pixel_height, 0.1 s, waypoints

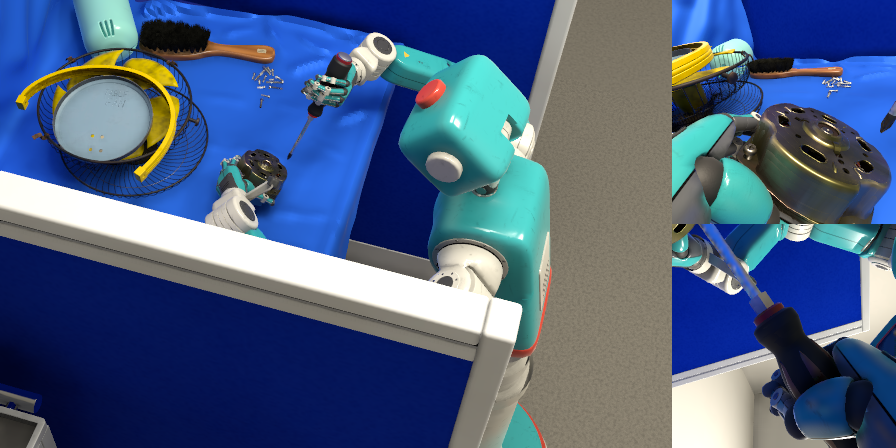R 9 1269 1165, -89 -38 -27, 28 2 -96, 0, tips 9 33 77, 14 31 80, 3 25 76, -8 31 78, -18 31 70. L -71 1417 1104, 49 68 55, 64 15 -76, 63, tips 9 21 73, 14 -75 79, 2 -73 81, -8 -69 81, -19 -67 68. Camera 1457, 4 81 58, 100 -4 0

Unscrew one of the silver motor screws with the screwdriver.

R308090190499499500501t506522485i498482487m500501501r500501500l500498499 L252178040500505500500t501498501i500506502m501502500r500502501l500499500
